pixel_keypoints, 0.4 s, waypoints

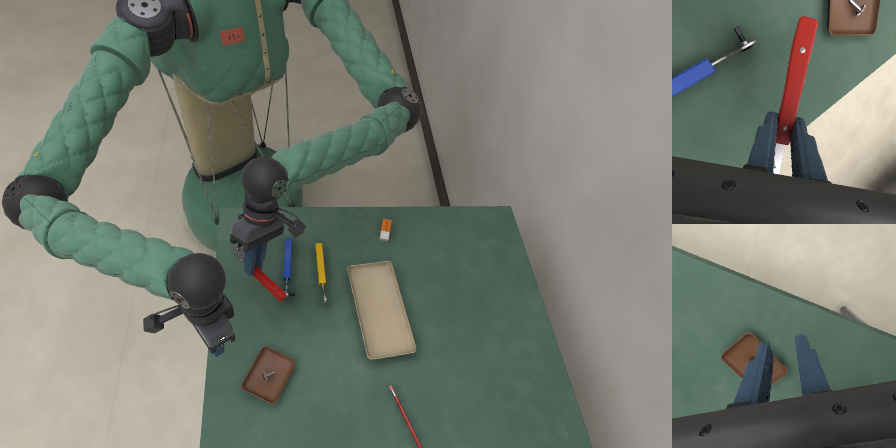R -232 226 905, -7 66 75, -61 -62 49, 24. L -176 91 1023, -19 84 50, -57 32 -76, 15. Camera 1854, 8 -57 -82

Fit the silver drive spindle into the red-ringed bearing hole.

R416688533426734540417706538 L462474515434547479438547472
